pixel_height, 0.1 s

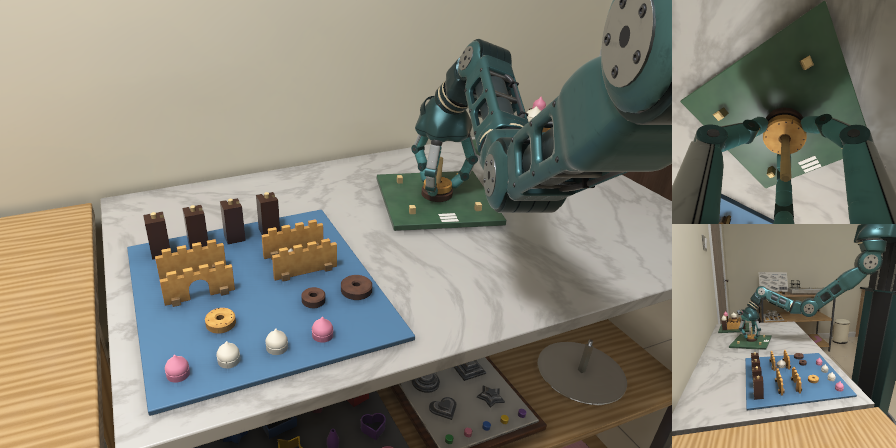R 189 471 927, -1 100 0, 58 0 -82, 45, tips 0 -30 152, 27 16 152, -27 16 152. Base. Camera 514, 0 52 85, 100 0 0

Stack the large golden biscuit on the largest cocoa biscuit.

R437181042500500500495t500501499i500500499m501499499 B500500500
